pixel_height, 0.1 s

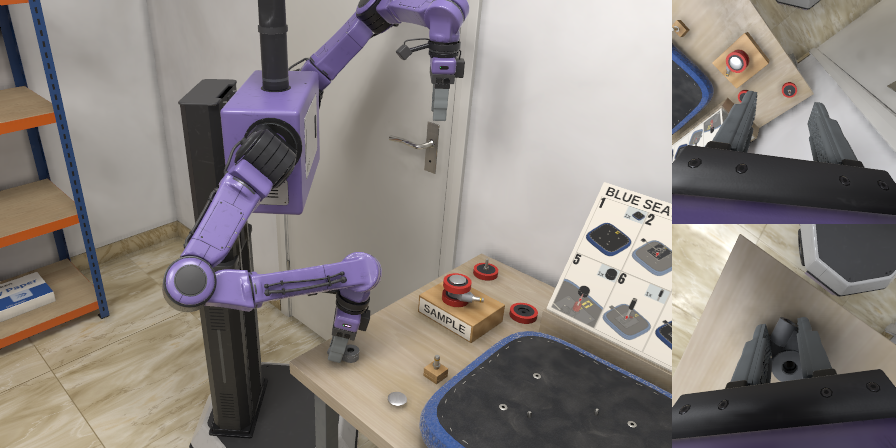R -2 865 1034, -24 97 2, 9 0 100, 30. L 229 423 1324, 0 100 0, 9 0 100, 56. Base. Camera 883, 0 47 88, 100 0 0

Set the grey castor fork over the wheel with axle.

R337343040508498495490 L438113455499487512500 B500500500
